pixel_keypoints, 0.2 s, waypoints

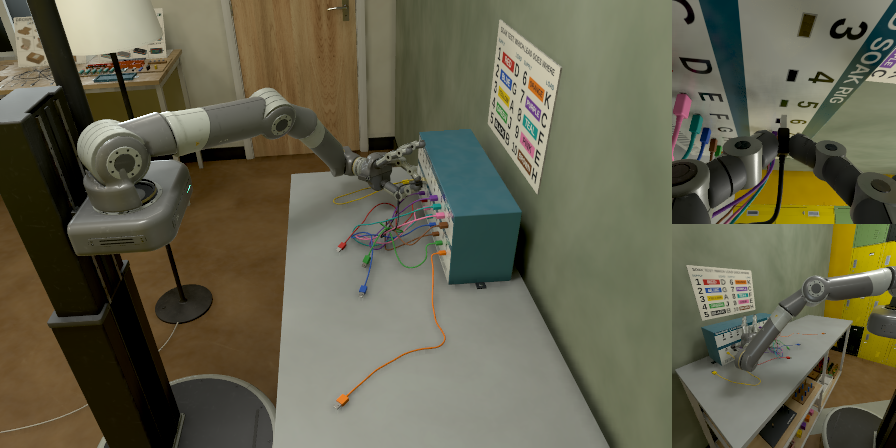R 219 -120 1489, 73 27 -62, -7 -88 -47, 5, tips 0 -16 176, 30 101 173, 0 13 178, -30 102 173. Base. Camera 893, -5 -83 -55

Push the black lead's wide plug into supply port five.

R546420501579438499579431502t500505498i500498501m500492497r500497502 B500500500
